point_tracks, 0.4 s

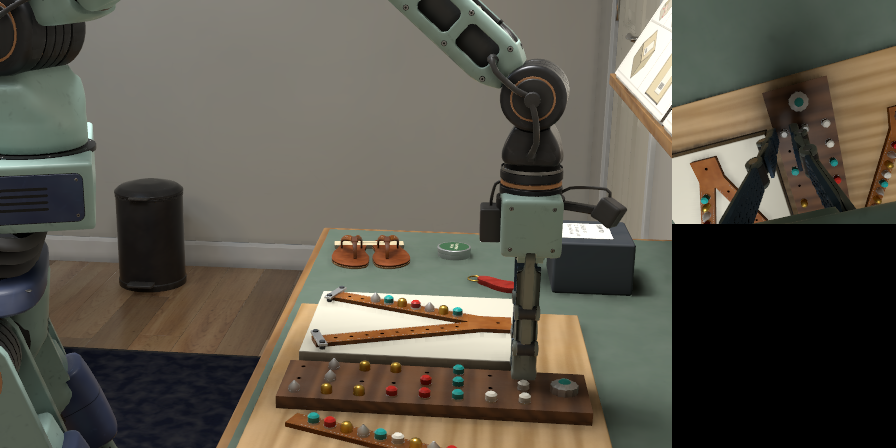R 201 140 1152, 0 97 26, -12 26 -96, 20. Base. Camera 498, 0 -96 -27
0: (527.3, 246.4, 1.120)
1: (521.6, 346.9, 1.171)
2: (523.4, 361.0, 1.133)
base: (0.000, 0.000, 0.000)

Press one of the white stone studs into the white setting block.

0: (527.0, 249.5, 1.121)
1: (521.8, 353.3, 1.162)
2: (522.7, 360.4, 1.143)
